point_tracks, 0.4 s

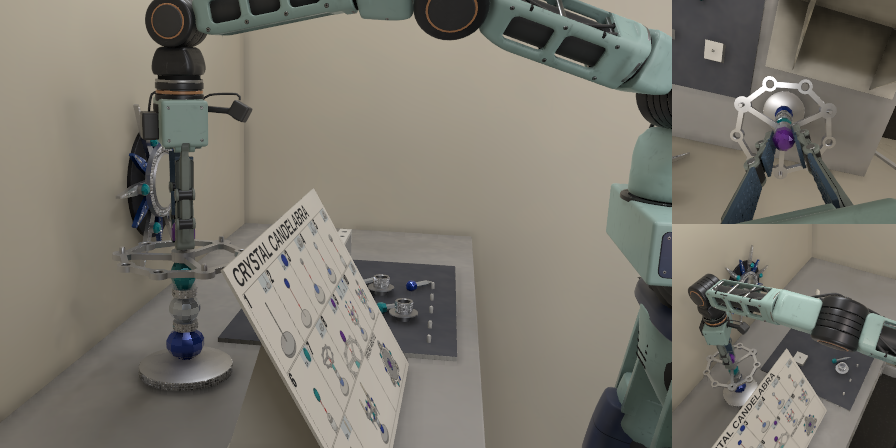R -213 9 1046, -3 97 23, 33 23 -92, 29. Base. Camera 1268, 2 -97 -23
0: (179.7, 143.4, 1.018)
1: (179.0, 225.4, 1.068)
2: (184.2, 233.7, 1.023)
base: (0.000, 0.000, 0.000)

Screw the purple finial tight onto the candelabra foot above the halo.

0: (179.7, 144.0, 1.018)
1: (178.3, 224.7, 1.075)
2: (185.1, 235.6, 1.016)
